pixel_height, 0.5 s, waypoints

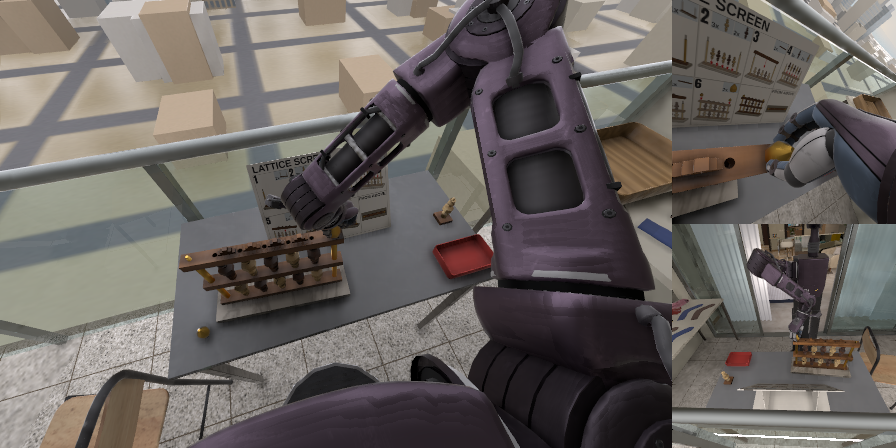R -8 443 303, -4 100 -7, 48 8 88, 18, tips 13 25 104, 20 54 104, 6 57 105, -8 34 53, -18 33 48. Base. Head -15 54. Camera 723, 0 81 58, 100 0 0

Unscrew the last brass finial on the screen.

R332228280499387500486t501520493i499492498m499489496r500500497l500501497 B500500500
